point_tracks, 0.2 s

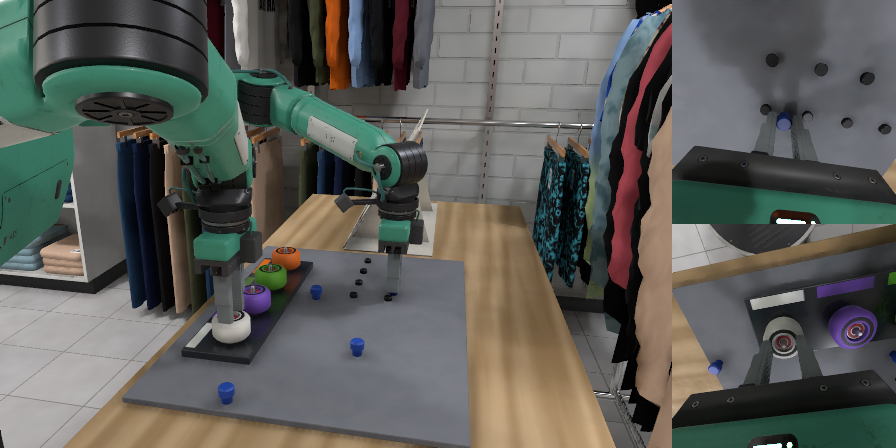R -148 119 782, -1 95 31, 21 -30 93, 30. L 101 101 963, -1 95 30, 20 -30 93, 19. Base. Camera 421, 1 -95 -30
0: (225.5, 226.4, 0.745)
1: (223.1, 315.2, 0.758)
2: (236.8, 299.5, 0.805)
10: (396.0, 215.1, 0.927)
11: (394.2, 276.8, 0.981)
12: (391.9, 285.6, 0.945)
base: (0.000, 0.000, 0.000)

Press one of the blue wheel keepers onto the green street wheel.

0: (225.4, 226.7, 0.745)
1: (223.0, 315.5, 0.758)
2: (236.7, 299.7, 0.805)
10: (395.9, 214.8, 0.926)
11: (393.7, 278.6, 0.972)
12: (392.5, 283.1, 0.954)
